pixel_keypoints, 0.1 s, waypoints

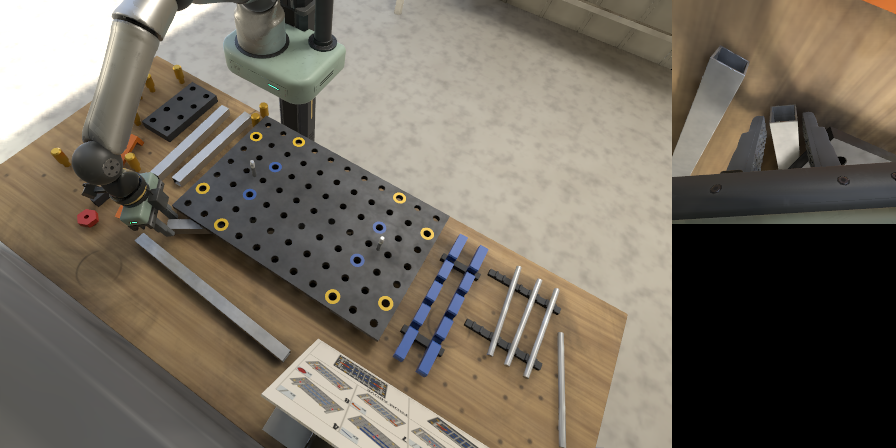R -378 -1 866, 19 48 86, -3 -87 49, 34. Base. Camera 807, 7 -49 -87

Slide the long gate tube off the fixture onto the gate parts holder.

R303459512
